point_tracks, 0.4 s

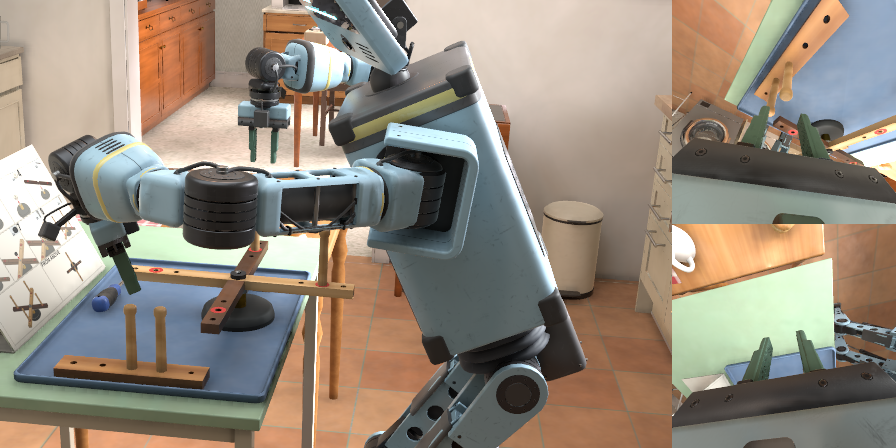R -164 -152 2155, -5 95 32, 99 8 -9, 35. L -330 90 1532, 28 87 40, -32 -31 90, 40. Base. Camera 759, 4 -95 -32
0: (263.6, 103.4, 2.118)
1: (250.5, 155.0, 2.158)
2: (274.4, 156.7, 2.153)
10: (100.9, 213.5, 1.484)
11: (127.2, 272.1, 1.559)
12: (131.8, 285.8, 1.505)
base: (0.000, 0.000, 0.000)

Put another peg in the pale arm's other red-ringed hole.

10: (101.8, 231.2, 1.493)
11: (127.8, 288.6, 1.569)
12: (132.4, 302.9, 1.515)
